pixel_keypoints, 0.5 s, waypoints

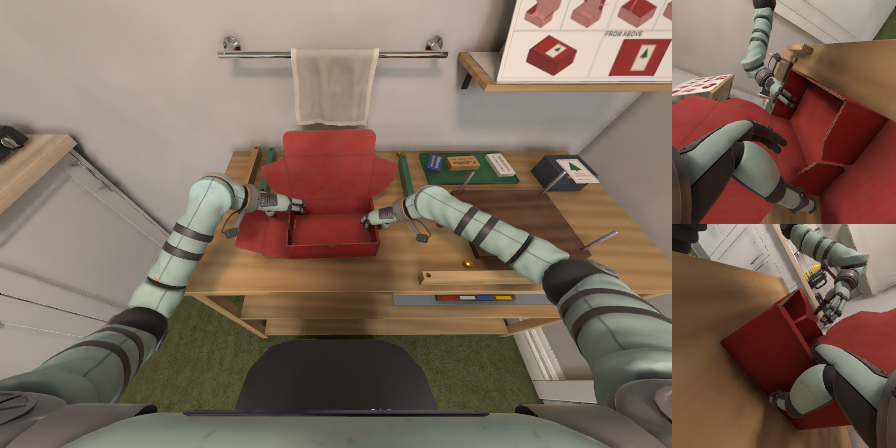R 106 13 682, -14 38 92, -99 -12 -10, 3, tips 11 29 104, 18 44 105, 3 46 104. L -134 -31 625, 11 23 97, -98 21 7, 68, tips 12 2 105, 18 -79 106, 4 -77 106. Base. Head 0 50. Camera 583, 0 -58 -82

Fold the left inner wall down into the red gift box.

R547481506535507504531505505t506533482i498476486m501490495 L424444437424494424459469454t501508498i500490499m500488500 B500500500
